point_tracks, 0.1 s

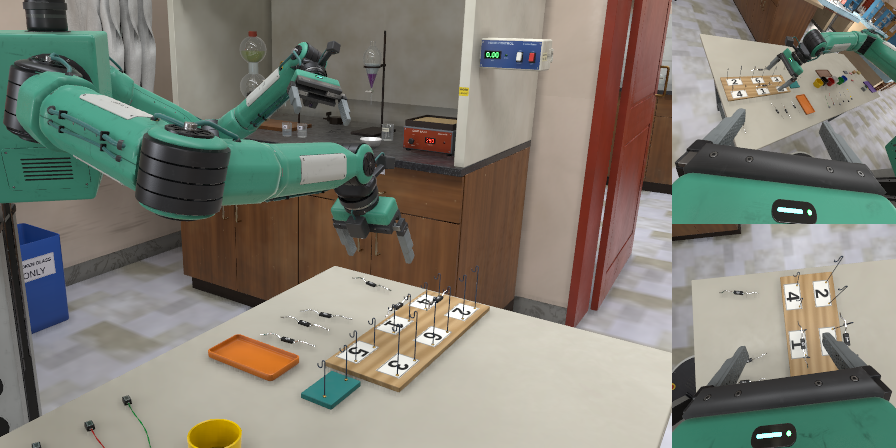R 81 51 1212, 29 73 62, 85 9 -51, 110. L -30 -248 1461, 18 73 -66, -90 -16 -42, 110. Camera 560, 1 -95 -30
0: (360.9, 202.3, 1.138)
1: (348.1, 246.7, 1.246)
2: (410.2, 254.6, 1.179)
10: (313.0, 81.1, 1.541)
11: (294.7, 105.7, 1.434)
12: (347.2, 118.9, 1.488)

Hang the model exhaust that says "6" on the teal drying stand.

0: (363.8, 208.8, 1.149)
1: (354.4, 258.6, 1.248)
2: (415.5, 261.8, 1.175)
10: (313.0, 81.1, 1.541)
11: (294.6, 105.6, 1.434)
12: (347.2, 118.8, 1.488)
